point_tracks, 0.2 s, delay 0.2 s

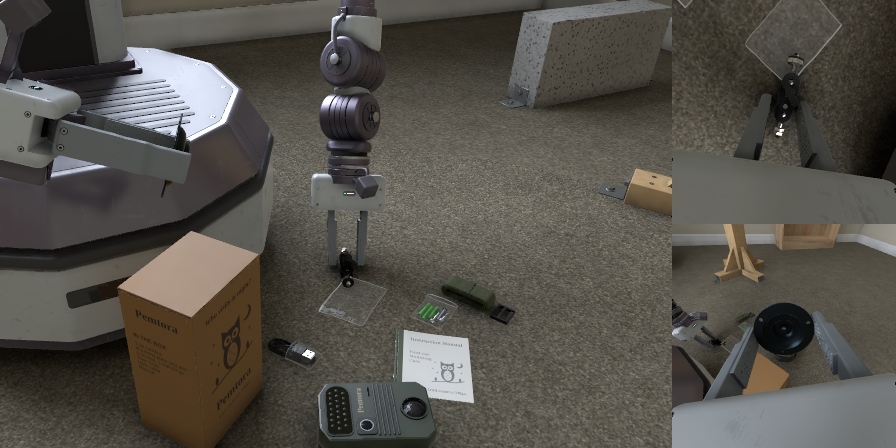R -125 -53 500, 93 23 29, 23 26 -94, 69. L 16 63 966, -2 99 13, -100 -2 -6, 32. Camera 580, 5 -84 -54
0: (18.6, 116.1, 0.465)
1: (179.6, 149.3, 0.541)
2: (179.2, 167.2, 0.458)
10: (347.2, 186.6, 0.950)
11: (328.3, 263.4, 0.964)
12: (361.8, 263.8, 0.968)

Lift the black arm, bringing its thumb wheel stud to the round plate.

0: (19.0, 115.9, 0.465)
1: (179.9, 149.8, 0.539)
2: (179.6, 166.4, 0.461)
10: (347.0, 188.3, 0.952)
11: (335.7, 265.0, 0.968)
12: (353.7, 265.2, 0.970)
